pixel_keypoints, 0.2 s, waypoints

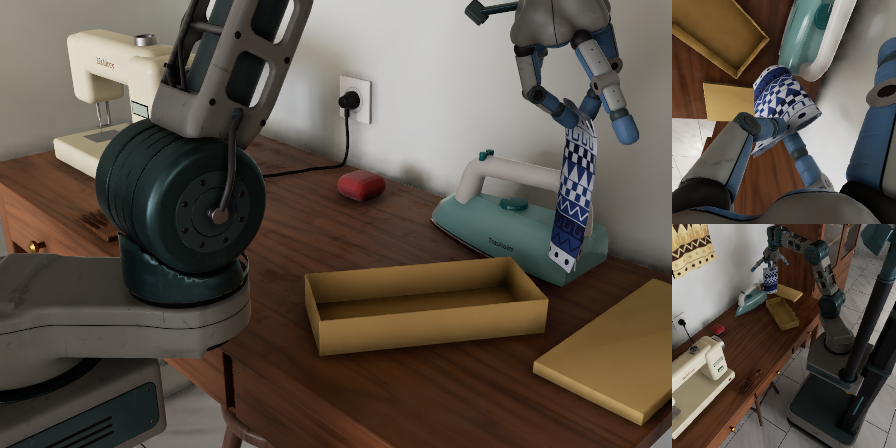R 281 -131 864, 31 85 43, 93 -35 3, 1, tips 0 -9 157, 122 0 140, 0 11 157, -114 0 145. Camera 488, -1 -92 -40

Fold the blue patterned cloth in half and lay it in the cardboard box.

R714209503726359503739352503t500507496i500500500m500493497r500500500
